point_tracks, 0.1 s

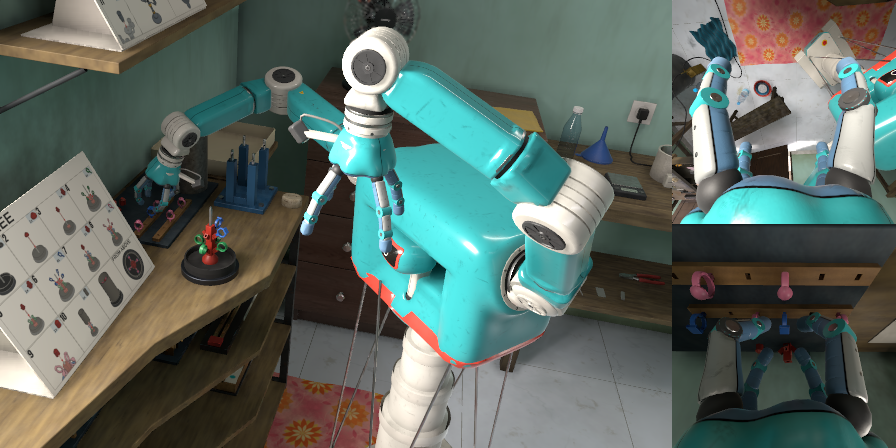R -456 -58 1606, -45 74 50, -74 0 -67, 42, tips 0 -28 123, 27 0 123, 0 28 123, -28 0 123. L 25 -9 869, -10 86 50, -51 -48 72, 126, tips 0 73 123, 73 0 123, 0 -73 123, -73 0 123. Base. Camera 1679, 10 -86 -49
0: (166.9, 161.6, 1.547)
1: (163.1, 200.1, 1.627)
2: (139.8, 199.5, 1.586)
3: (0.000, -0.028, 0.123)
4: (0.027, 0.000, 0.123)
5: (0.000, 0.028, 0.123)
6: (-0.028, 0.000, 0.123)
10: (365.3, 133.0, 0.809)
11: (326.6, 192.1, 0.921)
12: (384.7, 243.1, 0.817)
13: (0.000, 0.073, 0.123)
14: (0.073, 0.000, 0.123)
15: (0.000, -0.073, 0.123)
16: (-0.073, 0.000, 0.123)
base: (0.000, 0.000, 0.000)

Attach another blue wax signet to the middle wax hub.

0: (166.1, 162.9, 1.548)
1: (161.1, 201.2, 1.626)
2: (140.3, 200.7, 1.589)
3: (0.000, -0.023, 0.123)
4: (0.022, 0.000, 0.123)
5: (0.000, 0.023, 0.123)
6: (-0.023, 0.000, 0.123)
10: (365.2, 133.1, 0.809)
11: (326.5, 192.2, 0.921)
12: (384.7, 243.1, 0.817)
